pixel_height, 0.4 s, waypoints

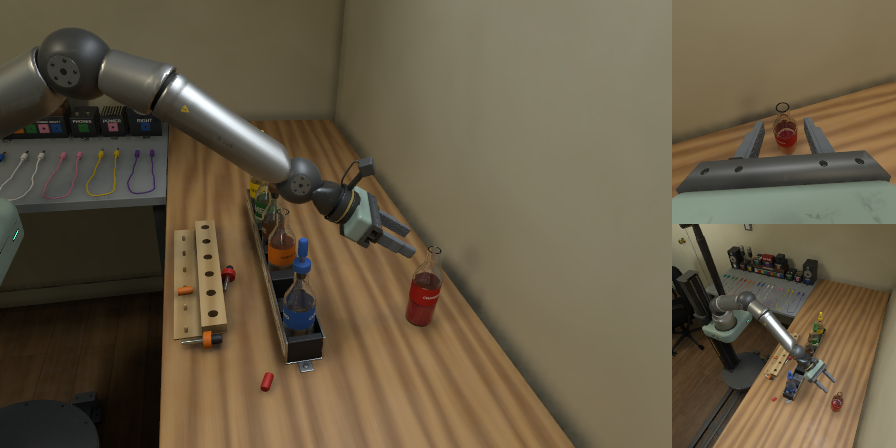R 165 466 703, 88 47 2, 2 0 -100, 56. Base. Camera 655, 5 53 85, 100 -9 0

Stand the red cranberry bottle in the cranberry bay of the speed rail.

R406241184500500500500 B500500500
